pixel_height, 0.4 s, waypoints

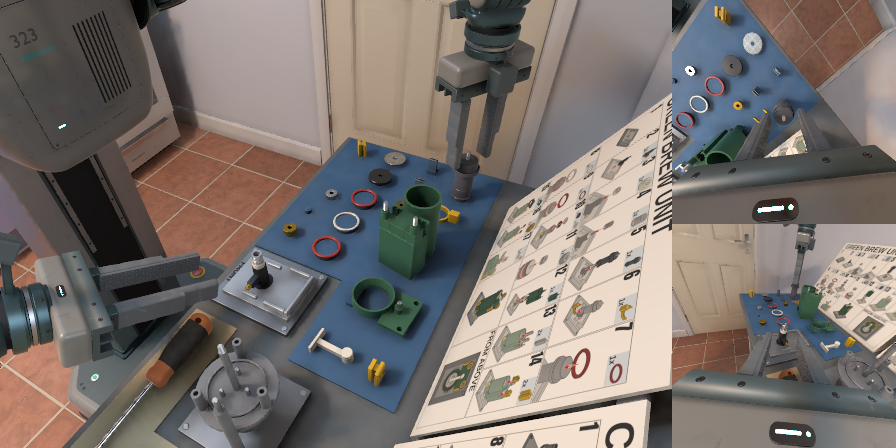R -194 452 378, 76 35 55, 58 0 -81, 46. L 191 447 609, 0 100 0, 89 0 45, 50. Camera 538, -3 70 72, 100 4 0

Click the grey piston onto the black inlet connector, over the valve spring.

R197275086500500500500 L467158079500500500500
